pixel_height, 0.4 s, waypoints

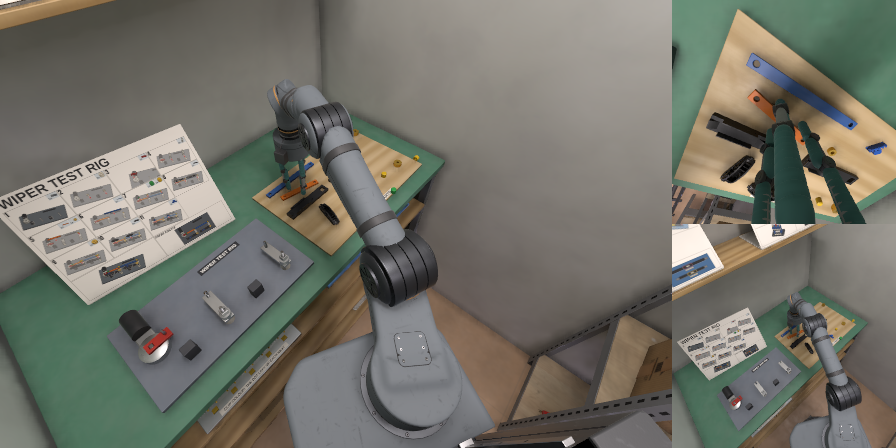R -123 699 699, 0 100 0, -58 0 82, 47. Camera 732, 0 79 61, 100 0 0

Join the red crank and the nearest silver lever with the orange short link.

R298185024501499500500
